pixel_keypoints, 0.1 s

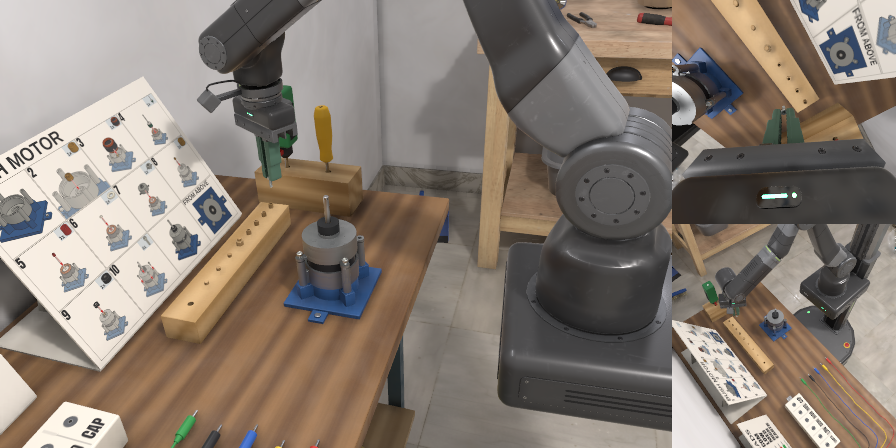R -107 -88 1014, 7 85 52, -63 -37 68, 7. Camera 579, -7 -85 -52

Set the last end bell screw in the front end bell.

R445297457457409461451403458
